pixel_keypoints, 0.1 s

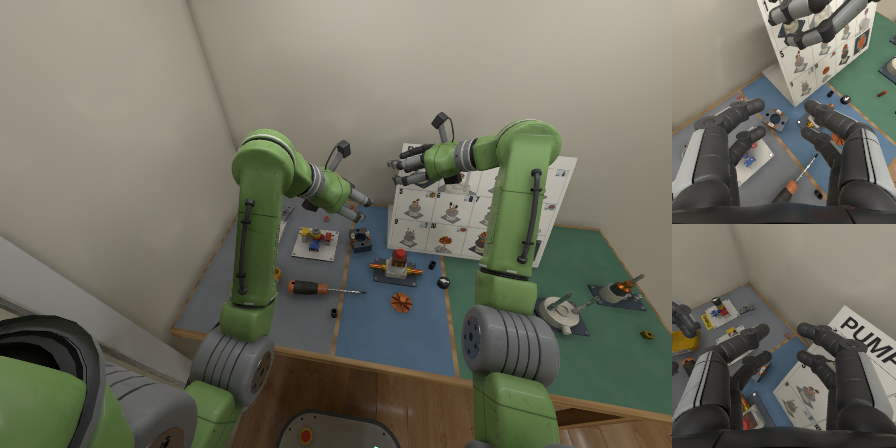R 157 -138 617, -58 -5 81, 71 -51 48, 30, tips 18 -23 147, 18 23 146, -18 23 146, -18 -23 147. L 41 -53 569, 55 12 82, 63 58 -51, 43, tips 18 30 147, 18 -29 147, -18 -30 147, -18 30 147. Base. Camera 625, 0 -67 -74

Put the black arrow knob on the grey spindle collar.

R637381463579403469592389474t500500500i500500500m500500500r500500500 L504453528543489511529466511t500499500i500500500m500500500r500500500 B500500500
